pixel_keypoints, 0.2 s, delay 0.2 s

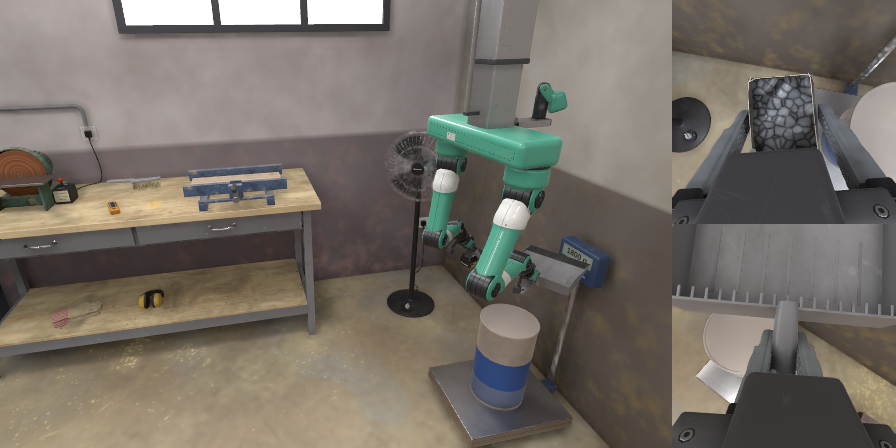R 765 230 1605, 54 43 73, 68 29 -67, 22. L 674 154 2009, 55 58 60, 49 35 -80, 71. Base. Camera 1682, -1 -91 -41

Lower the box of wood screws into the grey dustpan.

R688573501692586497696589506 L627526501642551504630542498 B500500500
